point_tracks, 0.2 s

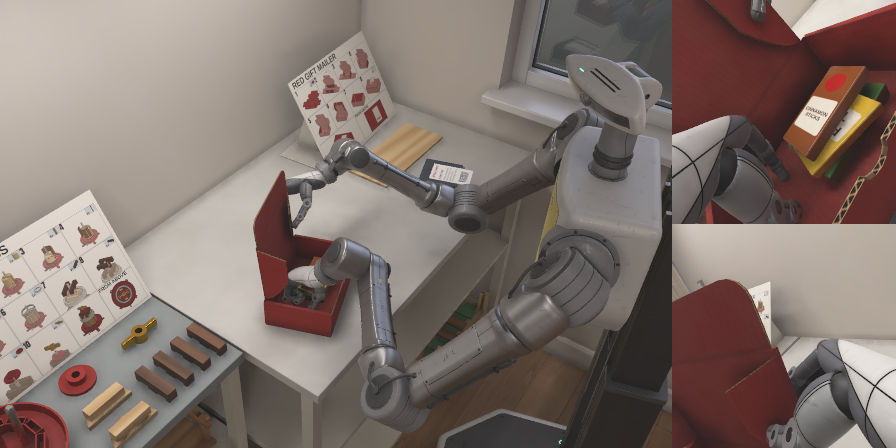R -121 -7 1733, -21 95 -24, -97 -17 18, 10, tips 15 30 134, 24 57 135, 6 56 135, -11 56 131. L -80 200 1686, -11 85 52, 82 37 -43, 12, tips 15 -31 135, 16 -71 135, 7 -47 80, -11 -43 71. Base. Camera 1257, 1 -77 -64
0: (296.7, 174.9, 1.762)
1: (291.7, 221.4, 1.731)
2: (279.9, 219.3, 1.736)
3: (0.015, 0.030, 0.134)
4: (0.024, 0.057, 0.135)
5: (0.006, 0.056, 0.135)
6: (-0.011, 0.056, 0.131)
10: (306.3, 265.6, 1.624)
11: (307.1, 309.3, 1.680)
12: (296.4, 303.7, 1.693)
13: (0.015, -0.031, 0.135)
14: (0.016, -0.071, 0.135)
15: (0.007, -0.047, 0.080)
16: (-0.011, -0.043, 0.071)
base: (0.000, 0.000, 0.000)

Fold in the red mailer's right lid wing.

0: (296.2, 175.0, 1.763)
1: (289.1, 221.1, 1.733)
2: (281.3, 219.7, 1.736)
3: (0.020, 0.071, 0.115)
4: (0.020, 0.035, 0.123)
5: (0.005, 0.046, 0.128)
6: (-0.011, 0.050, 0.128)
10: (306.2, 269.8, 1.631)
11: (308.3, 313.8, 1.685)
12: (295.4, 307.1, 1.701)
13: (0.014, -0.029, 0.135)
14: (0.015, -0.078, 0.137)
